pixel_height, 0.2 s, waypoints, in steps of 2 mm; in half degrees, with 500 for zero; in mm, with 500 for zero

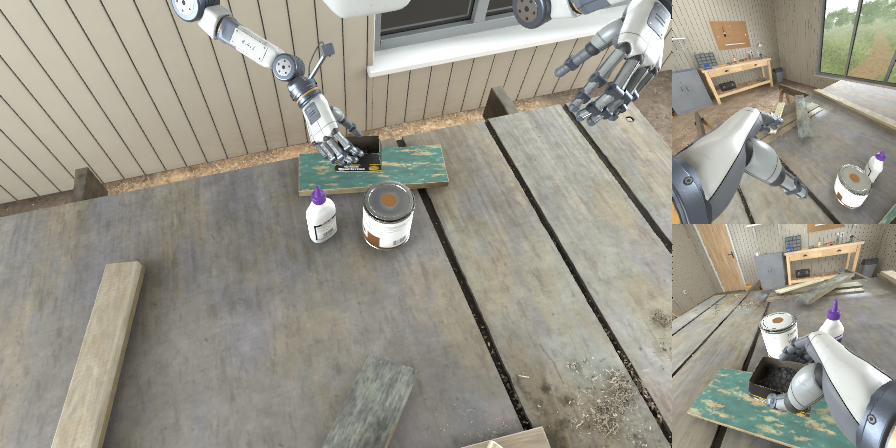R 11 734 679, 70 71 -9, -3 -9 -100, 57, tips 14 8 124, 21 78 125, 4 83 125, -13 83 122, -28 82 109. L 320 442 504, -60 79 -11, 15 25 96, 96, tips 15 12 123, 21 -106 124, 4 -106 125, -13 -107 122, -28 -104 102. Camera 1572, -4 84 54, 100 5 0

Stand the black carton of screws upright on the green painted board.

R362146411500493500485t500527496i500491499m501488497r501496500l500498500 L570086565
